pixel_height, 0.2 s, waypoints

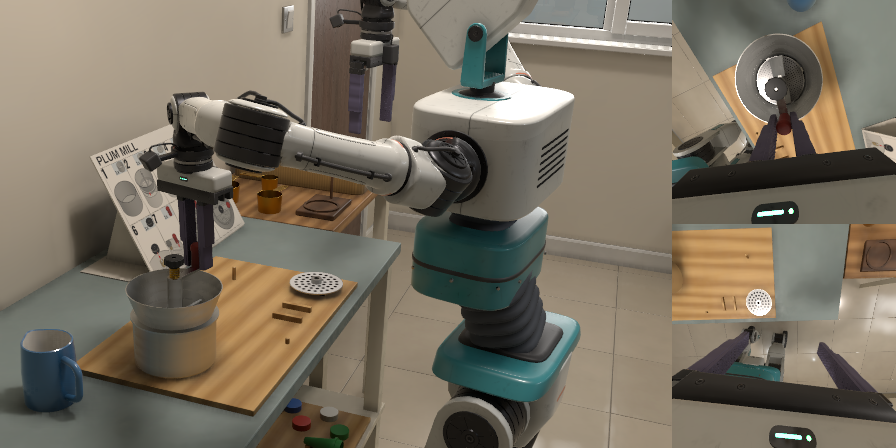R 89 382 1663, 0 100 0, 49 0 87, 128. L -211 558 1314, 4 100 1, -83 2 56, 24. Base. Camera 738, 2 34 94, 100 -5 0

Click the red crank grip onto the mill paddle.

R370120356 L198257182500500501517 B500500500
